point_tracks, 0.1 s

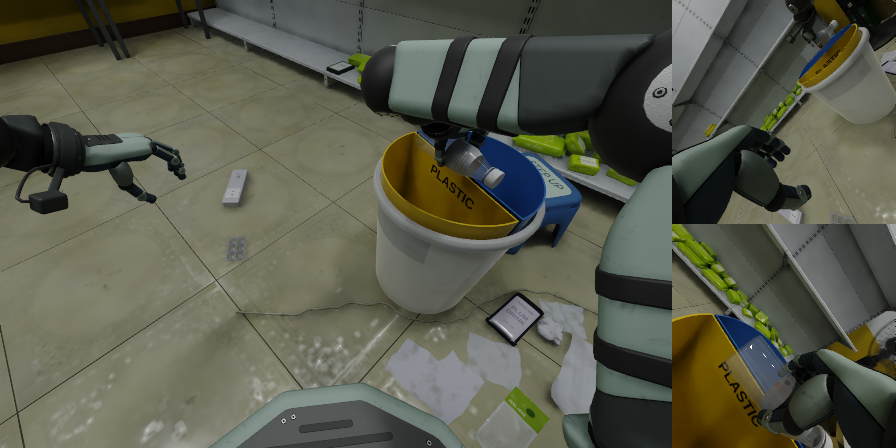R 214 -132 534, 21 53 82, 78 -59 18, 46, tips 12 11 104, 19 69 105, 3 69 105, -10 69 102. L -275 -63 466, 16 50 85, -62 72 -31, 44, tips 13 -11 104, 17 -67 105, 4 -68 106, -11 -68 102. Base. Head -6 48. Camera 783, 0 -67 -74
0: (461.2, 92.4, 0.435)
1: (438.8, 161.1, 0.528)
2: (464.2, 141.6, 0.540)
3: (0.012, 0.011, 0.104)
4: (0.019, 0.069, 0.105)
5: (0.003, 0.069, 0.105)
6: (-0.010, 0.069, 0.102)
10: (99.9, 124.7, 0.364)
11: (147.2, 197.6, 0.456)
12: (179.1, 170.3, 0.476)
13: (0.013, -0.011, 0.104)
14: (0.017, -0.067, 0.105)
15: (0.004, -0.068, 0.106)
16: (-0.011, -0.068, 0.102)
base: (0.000, 0.000, 0.000)
head: (-0.103, 0.836)

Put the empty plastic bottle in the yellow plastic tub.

0: (461.2, 92.5, 0.436)
1: (441.7, 158.9, 0.530)
2: (461.3, 143.8, 0.539)
3: (0.013, 0.032, 0.100)
4: (0.018, 0.058, 0.104)
5: (0.003, 0.063, 0.104)
6: (-0.011, 0.065, 0.101)
10: (100.4, 124.7, 0.364)
11: (147.4, 197.6, 0.456)
12: (179.3, 170.4, 0.476)
base: (-0.002, 0.001, 0.033)
head: (-0.105, 0.837)
